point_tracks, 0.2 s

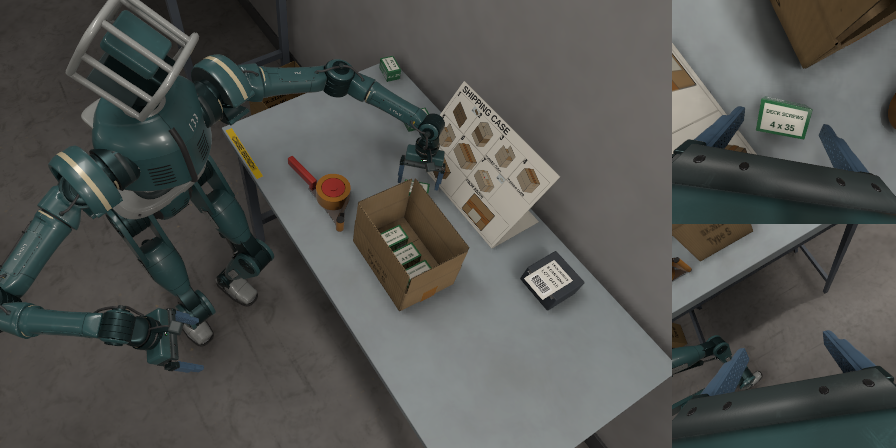R -323 274 1254, 54 33 77, 22 83 -51, 104. L 255 -130 1697, -7 69 72, -97 -21 10, 104. Base. Camera 1443, 2 -53 -85
0: (151.6, 334.0, 1.161)
1: (191.1, 318.1, 1.285)
2: (196.1, 369.3, 1.222)
10: (424.9, 150.7, 1.610)
11: (397.7, 177.1, 1.703)
12: (437.4, 185.0, 1.691)
base: (0.000, 0.000, 0.000)

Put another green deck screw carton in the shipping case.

0: (151.6, 334.1, 1.161)
1: (191.1, 318.2, 1.285)
2: (196.0, 369.5, 1.222)
10: (422.8, 157.6, 1.635)
11: (396.4, 183.3, 1.728)
12: (435.5, 191.0, 1.715)
